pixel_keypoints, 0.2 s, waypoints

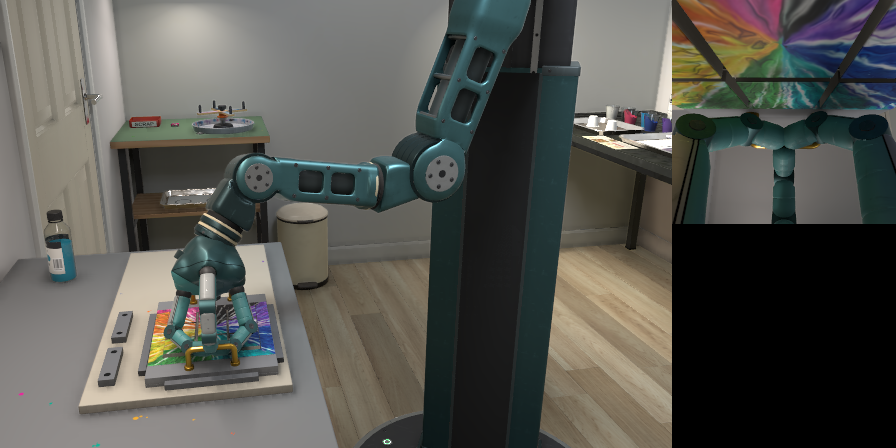R -151 162 787, 11 89 -45, 91 -27 -31, 2, tips 0 -7 133, 6 4 133, -12 7 135. Base. Camera 1150, -1 -95 -32

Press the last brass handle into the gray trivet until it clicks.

R374561500370698499382693501t500498499i499499496m508495494 B500500500
